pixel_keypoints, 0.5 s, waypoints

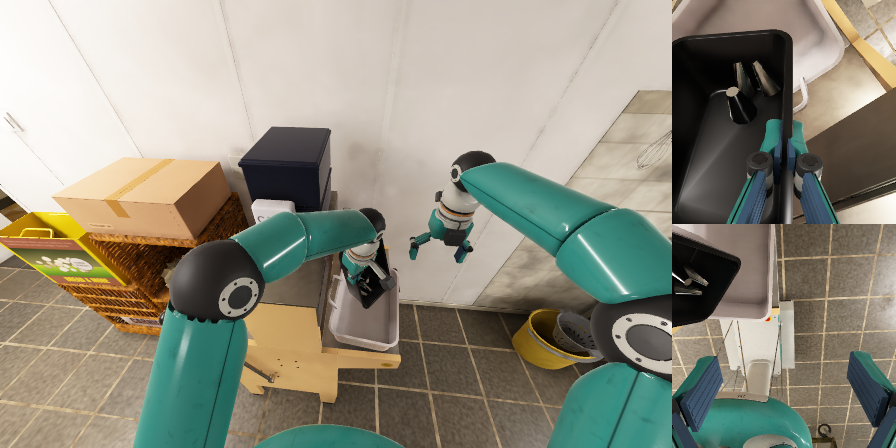R 241 84 548, 0 75 66, 100 6 -7, 96. L 51 151 634, -6 64 77, -79 44 -42, 2. Camera 838, 0 -75 -66

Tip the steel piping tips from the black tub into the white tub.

R613494500 L526571638516581651520580640
